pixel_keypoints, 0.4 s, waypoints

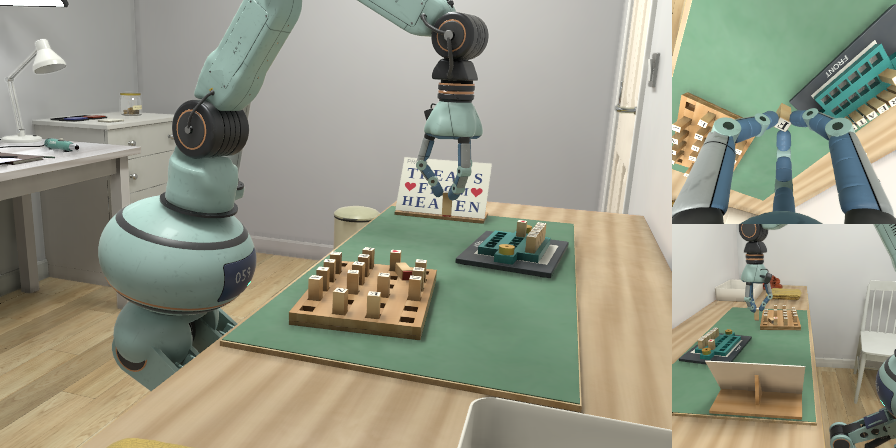R 193 -58 1106, -3 97 25, 98 8 -20, 16, tips 0 -16 146, 15 8 146, -14 8 146. Base. Camera 345, 3 -97 -24

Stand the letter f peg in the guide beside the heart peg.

R664341540653443531662442548t500502499i497498499m503498499
